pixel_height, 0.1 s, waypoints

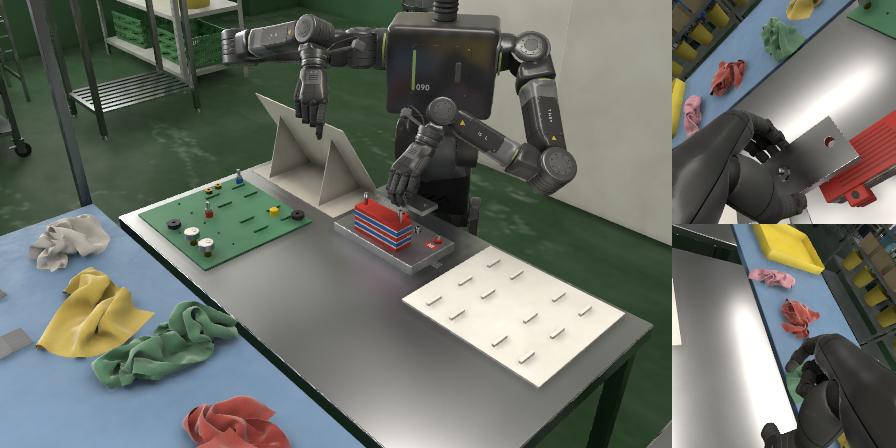R -47 586 1373, 0 100 0, -6 0 -100, 41, tips 15 8 118, 15 85 119, 7 44 74, -10 40 66, -22 39 59. L 157 777 1396, 2 100 0, 77 -1 64, 50, tips 15 -15 125, 21 -79 126, 4 -80 126, -12 -79 122, -28 -75 110. Base. Camera 968, -1 52 85, 100 2 0

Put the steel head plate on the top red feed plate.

R320129382500498500499t500500500i500500500m500500500r500500500l501500500 L385185190500499502485t502456485i500525494m501515496r500507499l500500500 B500500500
